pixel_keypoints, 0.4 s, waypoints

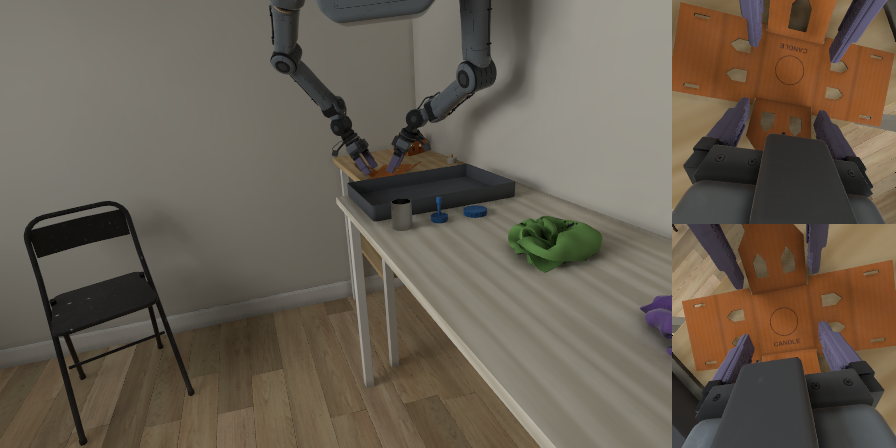R 231 -231 1763, -36 81 47, 35 -35 87, 94. L 140 -228 1803, 57 82 10, -35 36 -87, 94. Base. Camera 442, -10 -93 -34

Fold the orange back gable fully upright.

R568380504551424505558414504 L501379513515419523520412504 B500500500
